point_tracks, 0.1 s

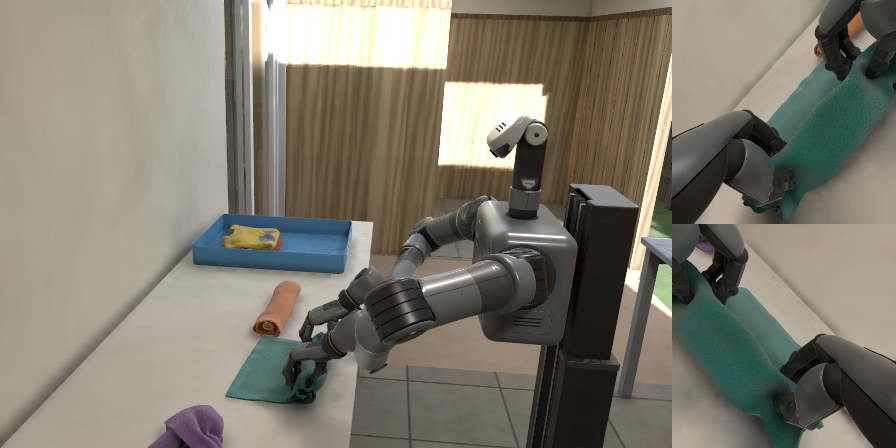R -50 324 1544, -19 93 32, -98 -14 -15, 7, tips 17 40 121, 25 63 124, 6 64 124, -14 60 121. L -74 374 1383, -18 93 31, 89 29 -36, 7, tips 17 -39 121, 25 -62 124, 6 -63 124, -14 -59 121. Base. Camera 1605, 3 -95 -30
0: (324.4, 305.6, 1.505)
1: (321.2, 346.3, 1.546)
2: (311.3, 345.1, 1.542)
3: (0.017, 0.040, 0.121)
4: (0.025, 0.063, 0.124)
5: (0.006, 0.064, 0.124)
6: (-0.014, 0.060, 0.121)
10: (312.1, 337.1, 1.345)
11: (308.6, 383.6, 1.378)
12: (298.6, 379.1, 1.388)
13: (0.017, -0.039, 0.121)
14: (0.025, -0.062, 0.124)
15: (0.006, -0.063, 0.124)
16: (-0.014, -0.059, 0.121)
base: (0.000, 0.000, 0.000)

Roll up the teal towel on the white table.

0: (325.9, 302.7, 1.502)
1: (321.7, 343.5, 1.543)
2: (314.3, 342.7, 1.540)
3: (0.021, 0.065, 0.108)
4: (0.023, 0.044, 0.117)
5: (0.006, 0.054, 0.121)
6: (-0.014, 0.058, 0.121)
10: (313.5, 333.7, 1.341)
11: (309.1, 379.8, 1.375)
12: (301.7, 376.6, 1.382)
13: (0.021, -0.066, 0.108)
14: (0.024, -0.045, 0.118)
15: (0.006, -0.052, 0.120)
16: (-0.014, -0.058, 0.121)
